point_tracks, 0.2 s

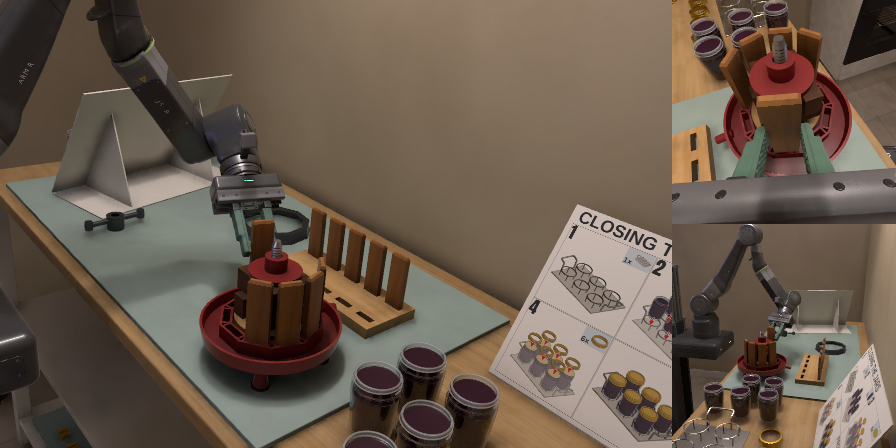R -121 36 991, 26 89 -39, -91 8 -41, 33. Base. Camera 600, 10 -91 -40
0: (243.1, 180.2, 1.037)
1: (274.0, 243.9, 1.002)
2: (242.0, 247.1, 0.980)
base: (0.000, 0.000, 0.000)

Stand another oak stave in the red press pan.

0: (243.9, 181.8, 1.036)
1: (271.2, 245.9, 0.996)
2: (245.0, 248.2, 0.979)
